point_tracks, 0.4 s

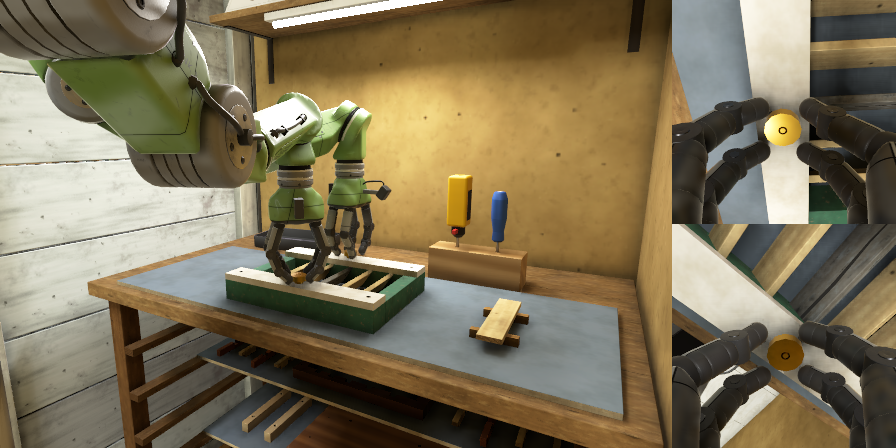R -66 83 762, 1 98 20, 98 -5 18, 21, tips 19 -19 147, 18 18 146, -18 18 147, -18 -18 146. L 29 52 917, 1 98 19, -58 16 -80, 20, tips 19 18 147, 18 -18 147, -18 -18 146, -18 18 147. Base. Camera 310, -1 -98 -20
0: (295.0, 202.5, 0.738)
1: (285.3, 272.0, 0.758)
2: (308.8, 270.3, 0.766)
3: (0.019, -0.019, 0.147)
4: (0.018, 0.018, 0.146)
5: (-0.018, 0.018, 0.147)
6: (-0.018, -0.018, 0.146)
10: (348.7, 190.4, 0.894)
11: (343.3, 249.8, 0.901)
12: (354.1, 245.8, 0.933)
13: (0.019, 0.018, 0.147)
14: (0.018, -0.018, 0.147)
15: (-0.018, -0.018, 0.146)
16: (-0.018, 0.018, 0.147)
base: (0.000, 0.000, 0.000)

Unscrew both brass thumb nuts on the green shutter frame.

0: (294.7, 201.1, 0.738)
1: (287.5, 268.1, 0.772)
2: (306.3, 271.7, 0.750)
3: (0.019, -0.018, 0.146)
4: (0.018, 0.019, 0.147)
5: (-0.018, 0.019, 0.147)
6: (-0.018, -0.019, 0.146)
10: (349.0, 188.9, 0.893)
11: (339.5, 246.8, 0.912)
12: (358.3, 245.8, 0.920)
16: (-0.018, 0.018, 0.146)
